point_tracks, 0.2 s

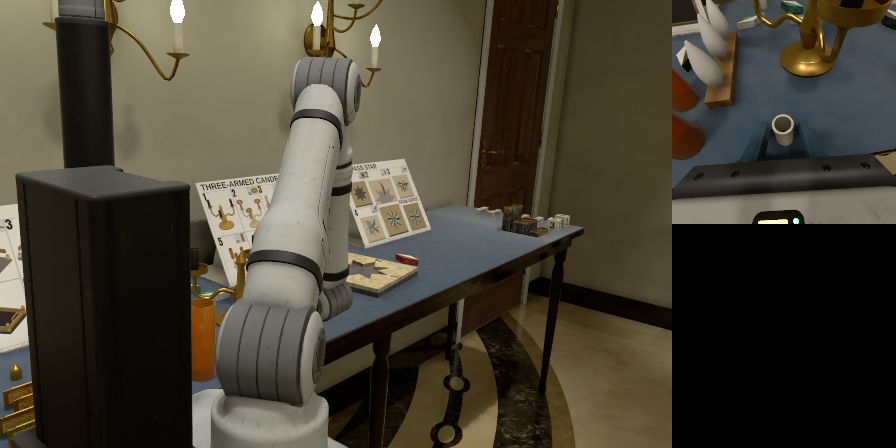R -139 233 1228, -56 45 70, 73 -14 67, 39. Base. Camera 1333, 4 -97 -23
0: (297.4, 316.6, 1.145)
1: (255.5, 340.8, 1.208)
2: (278.8, 333.1, 1.248)
base: (0.000, 0.000, 0.000)

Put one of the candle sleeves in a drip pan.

0: (295.7, 318.0, 1.149)
1: (254.7, 341.7, 1.214)
2: (276.8, 334.4, 1.252)
